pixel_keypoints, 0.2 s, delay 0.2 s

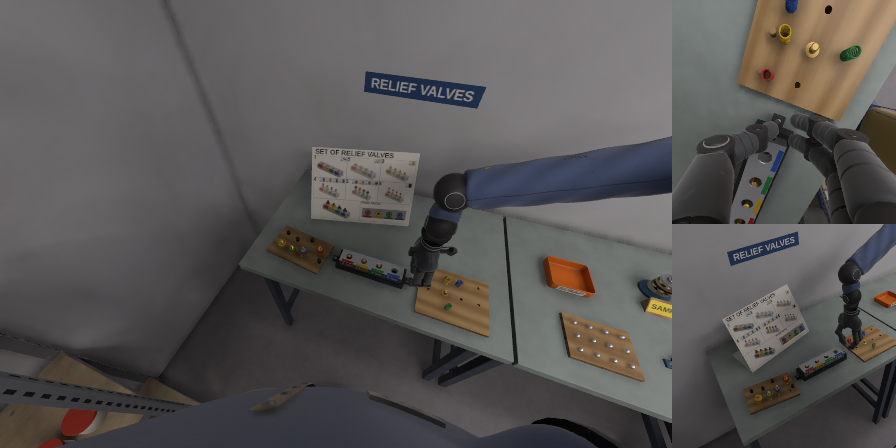R 266 170 833, 0 63 77, -6 77 -63, 14, tips 0 -19 176, 15 17 178, -15 17 178. Base. Camera 825, -1 -64 -77

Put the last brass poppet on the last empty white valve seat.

R616561476601579483604597475t500500500i500500500m500500500
